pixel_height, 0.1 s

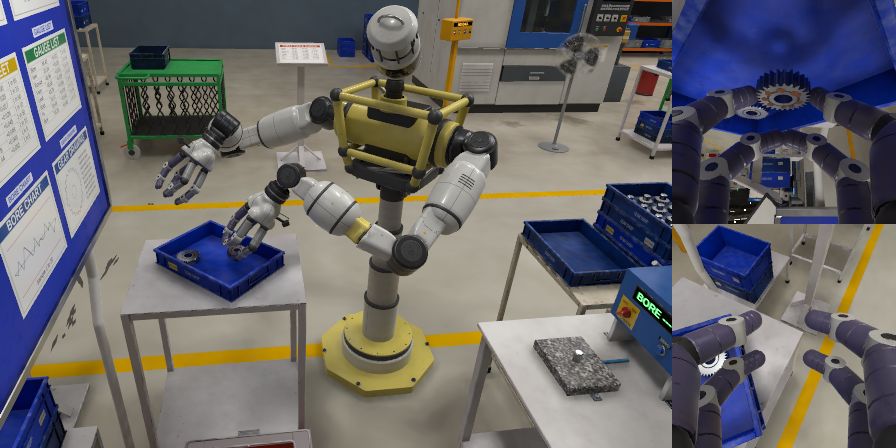R -604 854 1720, -60 67 -44, -59 0 80, 54, tips 29 -40 235, 29 39 234, -29 39 234, -29 -40 235. L -336 954 1509, -63 77 -13, 21 0 -98, 62, tips 29 43 234, 29 -45 234, -29 -10 225, -29 10 225. Camera 1063, 2 49 87, 100 -4 0

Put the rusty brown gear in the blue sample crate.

R169191209500500500501t500500500i500500500m500500500r500499500 L232250086500500500486t500466489i502549482m500511495r500490495
